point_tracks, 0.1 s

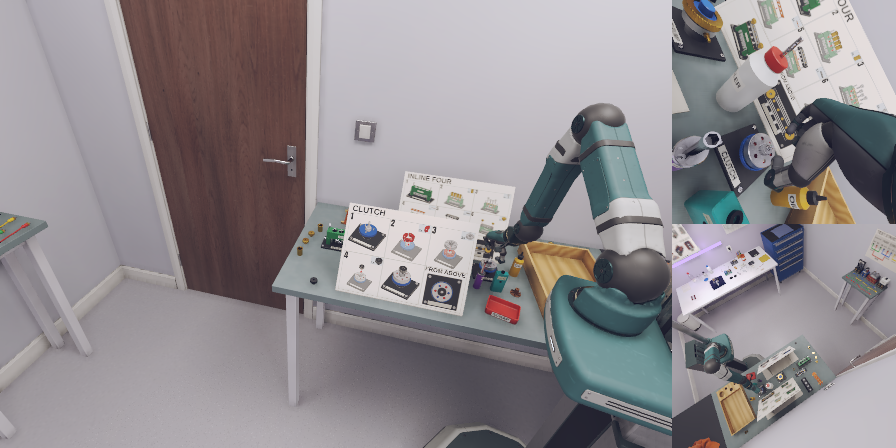R 569 115 1287, 12 78 62, -20 -59 78, 26, tips 16 19 107, 16 75 107, 6 44 74. Base. Camera 859, 6 -83 -55
0: (497.1, 229.2, 1.213)
1: (495.3, 258.8, 1.269)
2: (488.4, 250.5, 1.305)
3: (0.016, 0.019, 0.107)
4: (0.016, 0.075, 0.107)
5: (0.006, 0.044, 0.074)
base: (0.000, 0.000, 0.000)

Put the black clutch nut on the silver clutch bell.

0: (497.6, 227.0, 1.208)
1: (495.7, 256.7, 1.264)
2: (488.8, 248.4, 1.300)
3: (0.016, 0.018, 0.107)
